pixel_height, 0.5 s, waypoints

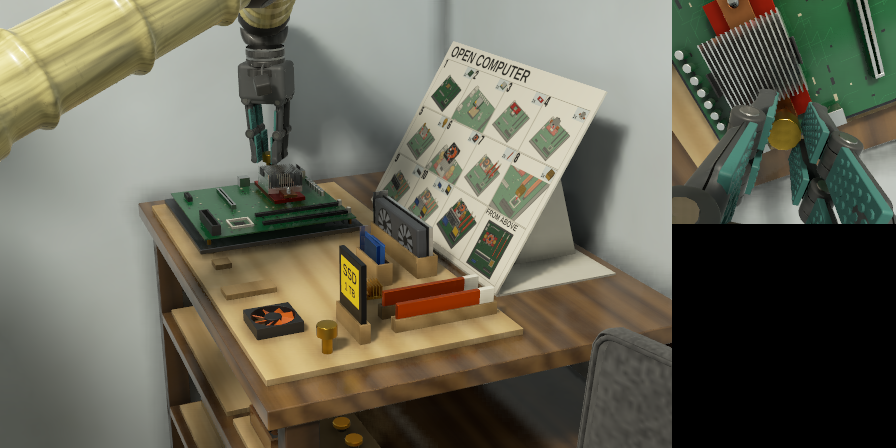R -117 446 1568, 1 100 0, -95 1 31, 21. Camera 544, 0 35 94, 100 1 0

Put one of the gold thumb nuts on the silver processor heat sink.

R269150095500500500479
